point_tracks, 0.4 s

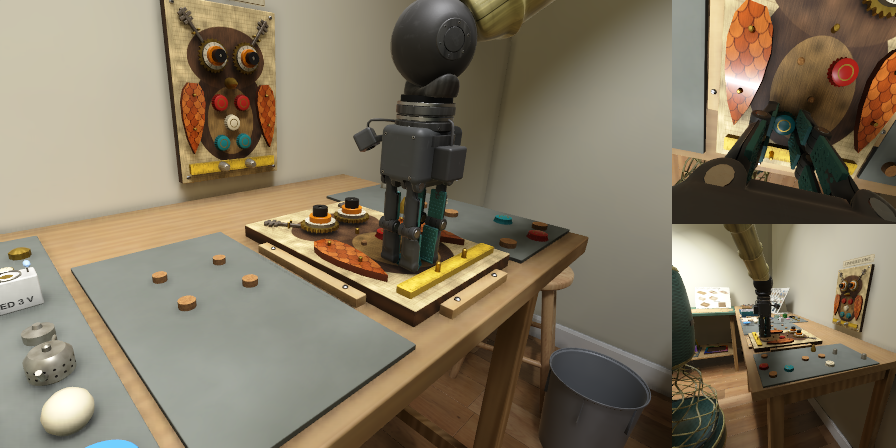R 92 29 479, -4 94 34, 76 -20 62, 25. Camera 1008, 3 -94 -34
0: (420.0, 149.1, 0.438)
1: (397.4, 250.5, 0.465)
2: (420.5, 242.0, 0.493)

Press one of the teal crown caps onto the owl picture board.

0: (420.4, 147.4, 0.438)
1: (393.6, 250.5, 0.460)
2: (424.4, 239.3, 0.497)
